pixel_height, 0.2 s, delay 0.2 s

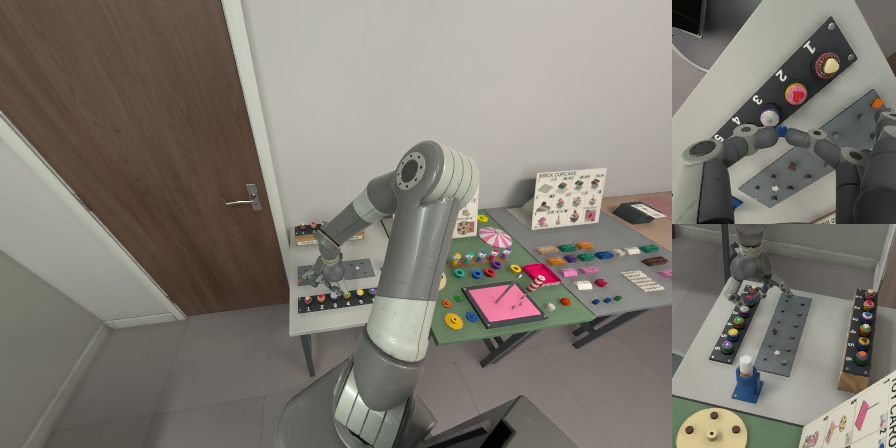R -20 767 501, 0 100 1, -79 -1 61, 7, tips 0 -19 158, 30 116 164, 0 12 160, -30 115 164. Camera 825, 0 66 76, 100 0 0

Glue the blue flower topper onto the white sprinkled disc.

R332292047499503499496t500502499i500499501m500498499r500500500
